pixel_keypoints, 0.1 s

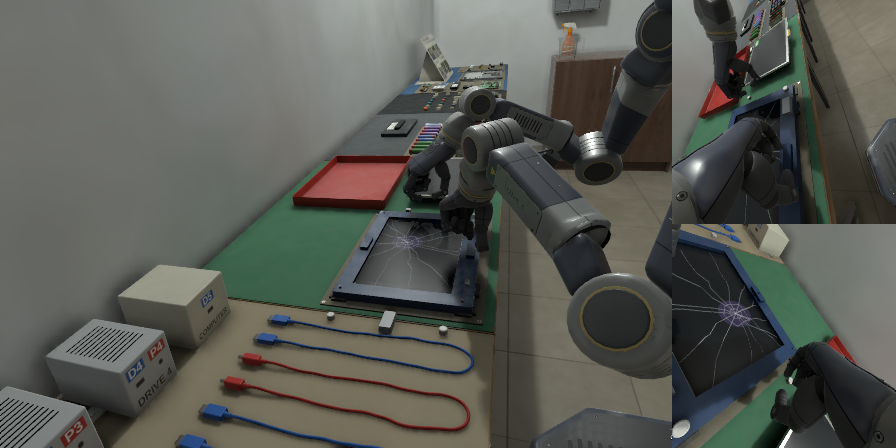R 209 -54 1027, 9 88 47, -99 14 -6, 10, tips 18 29 106, 18 65 108, 6 43 74, -10 41 64, -21 39 59. L 253 41 816, 10 94 33, 7 33 -94, 18, tips 16 -24 107, 17 -71 107, 7 -43 74, -10 -40 66, -22 -39 59. Base. Camera 444, -10 -90 -42

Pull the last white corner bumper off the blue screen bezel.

R609393472615467474601471470t500500500i500500500m500501500r500499501l501500500 L636437500640539497632526503t500500500i500500500m500500500r500500500l500500499
